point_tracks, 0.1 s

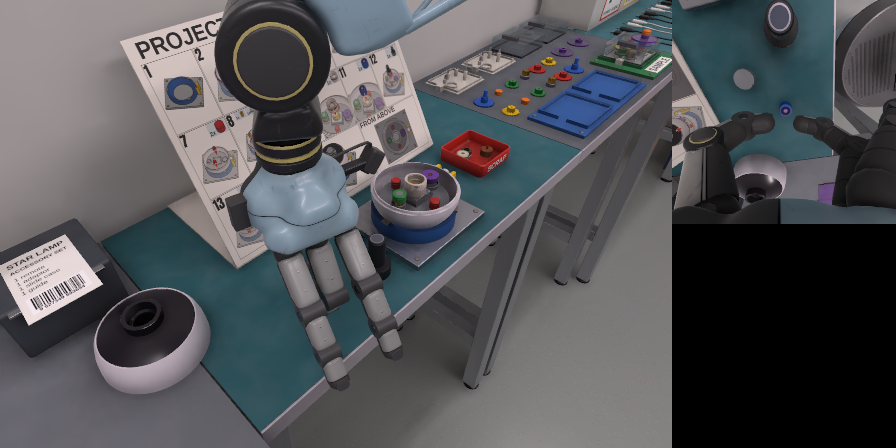R -33 71 525, 5 75 66, 50 56 -67, 22, tips 0 -24 158, 30 125 157, 0 22 160, -30 125 157. Camera 439, -4 -75 -66
0: (295.2, 203.5, 0.446)
1: (298.1, 272.8, 0.539)
2: (314.7, 296.4, 0.511)
3: (0.000, -0.024, 0.158)
4: (0.030, 0.125, 0.157)
5: (0.000, 0.022, 0.160)
6: (-0.030, 0.125, 0.157)

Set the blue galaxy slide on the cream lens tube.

0: (296.8, 208.8, 0.449)
1: (299.3, 276.8, 0.543)
2: (315.9, 300.6, 0.515)
